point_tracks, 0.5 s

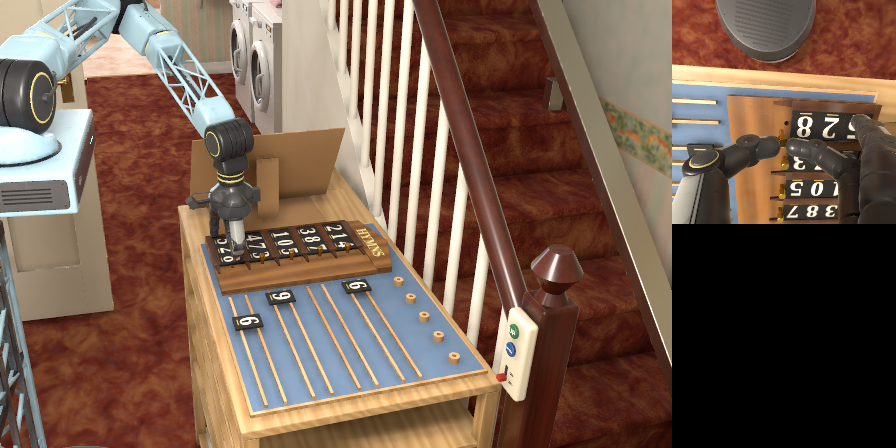R -238 57 1736, -3 86 51, -31 -49 81, 6, tips 0 -17 158, 30 96 176, 0 12 160, -30 94 177. Camera 936, 3 -89 -46
0: (231.1, 202.4, 1.675)
1: (234.3, 250.1, 1.725)
2: (232.1, 244.3, 1.746)
3: (0.000, -0.017, 0.158)
4: (0.030, 0.096, 0.176)
5: (0.000, 0.012, 0.160)
6: (-0.030, 0.094, 0.177)

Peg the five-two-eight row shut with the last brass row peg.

0: (229.8, 203.1, 1.678)
1: (232.4, 249.9, 1.732)
2: (230.7, 245.4, 1.748)
3: (0.000, -0.013, 0.156)
5: (0.000, 0.007, 0.157)
